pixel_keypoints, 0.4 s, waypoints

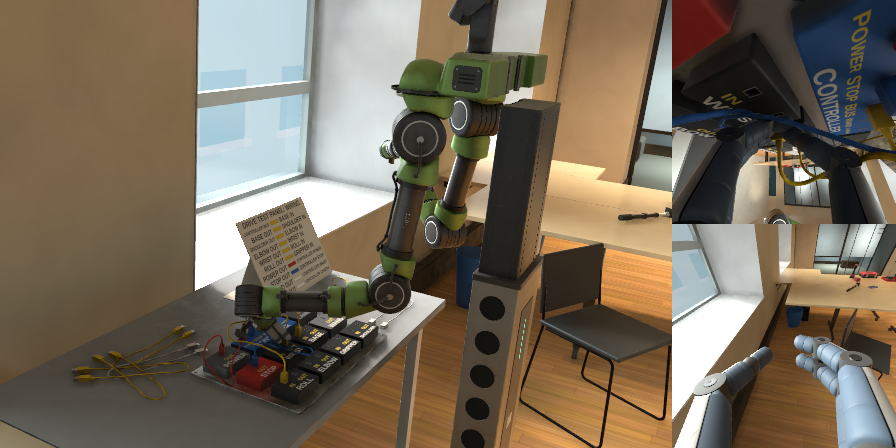R 228 -246 2549, 27 8 96, 96 7 -28, 24, tips 0 -21 145, 12 20 146, -12 20 146. L -150 307 1921, 44 64 63, -53 -38 76, 0, tips 0 6 141, 12 1 140, -12 -17 148. Base. Camera 927, 7 -95 -29

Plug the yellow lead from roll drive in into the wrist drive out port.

R555388500 L422635502443669502446674502t500482490i500506497m500528488 B500500500
